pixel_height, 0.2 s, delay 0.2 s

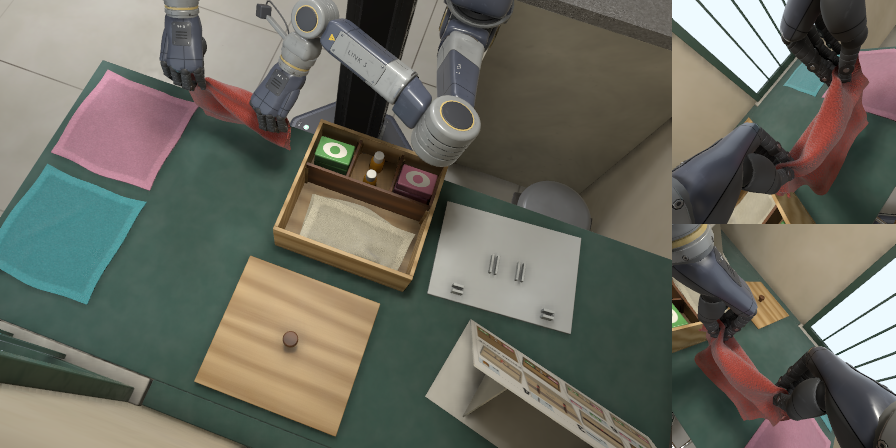R -212 902 642, 0 100 0, -1 0 -100, 0, tips 15 37 125, 21 52 126, 2 48 126, -13 47 122, -28 49 109. L -72 944 590, 0 100 0, 65 0 76, 0, tips 15 -39 125, 23 -53 126, 1 -51 126, -13 -47 121, -28 -49 109. Base. Camera 1130, 6 93 36, 100 -7 0

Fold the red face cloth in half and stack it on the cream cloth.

R201091178500500500500t506540478i498476489m503489493r500500500l500501500 L270127130500500500500t506461479i496525488m503512494r500500500l500500500 B500500500
